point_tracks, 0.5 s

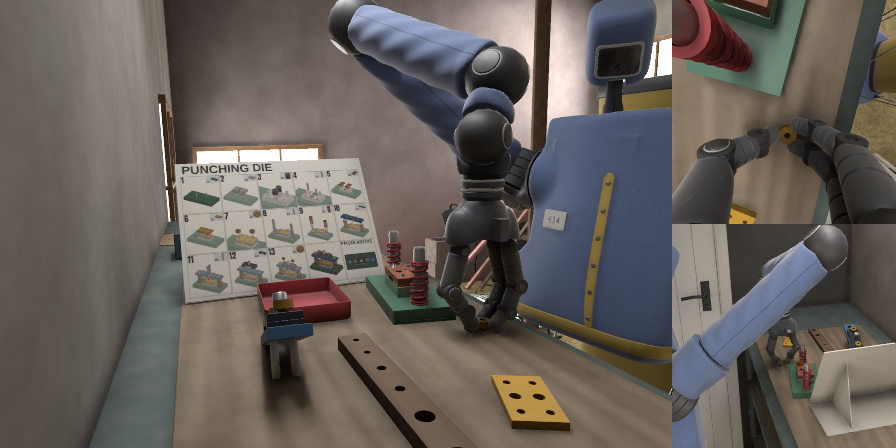R 215 138 692, 3 99 15, 94 -8 33, 10, tips 0 -16 176, 15 17 178, -15 15 177. Camera 281, -3 -99 -15
0: (480.5, 236.3, 0.674)
1: (470.9, 317.1, 0.687)
2: (487.6, 314.2, 0.696)
3: (0.000, -0.016, 0.176)
4: (0.015, 0.017, 0.178)
5: (-0.015, 0.015, 0.177)

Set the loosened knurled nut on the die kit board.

0: (480.4, 237.1, 0.674)
1: (468.4, 318.2, 0.686)
2: (489.9, 314.4, 0.698)
3: (0.000, -0.021, 0.176)
4: (0.015, 0.022, 0.178)
5: (-0.015, 0.021, 0.178)
